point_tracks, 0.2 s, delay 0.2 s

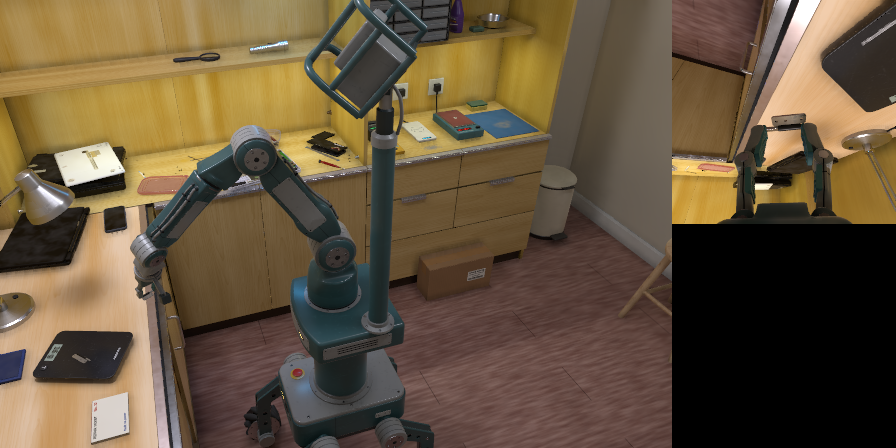R -514 182 1515, -28 59 76, -72 40 -57, 31. Base. Camera 1141, -2 -83 -56
0: (147.4, 266.5, 1.424)
1: (154.7, 285.4, 1.529)
2: (137.7, 294.1, 1.500)
base: (0.000, 0.000, 0.000)

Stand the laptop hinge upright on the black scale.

0: (147.4, 266.1, 1.425)
1: (153.8, 285.6, 1.529)
2: (138.7, 293.3, 1.503)
base: (0.003, 0.003, 0.009)
